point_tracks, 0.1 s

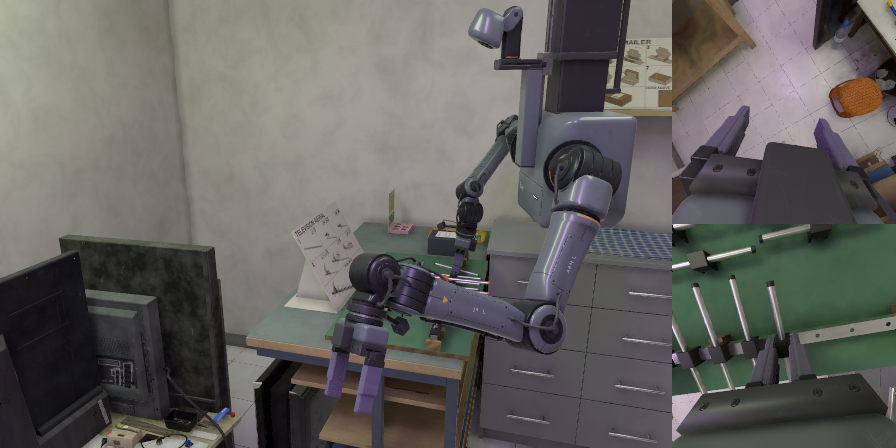R 424 153 1904, -15 93 34, 32 -27 91, 19. L 20 286 896, -22 97 -14, -46 3 89, 94. Base. Camera 769, -2 -96 -28
0: (463.5, 235.2, 1.864)
1: (454.9, 268.6, 1.886)
2: (456.2, 264.7, 1.922)
10: (362.6, 323.9, 0.913)
11: (331.6, 387.4, 0.946)
12: (364.6, 405.2, 0.845)
base: (0.000, 0.000, 0.000)

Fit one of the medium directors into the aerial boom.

0: (460.6, 234.9, 1.867)
1: (454.0, 267.8, 1.896)
2: (454.7, 265.8, 1.914)
10: (362.8, 323.9, 0.913)
11: (331.7, 387.4, 0.947)
12: (364.7, 405.2, 0.845)
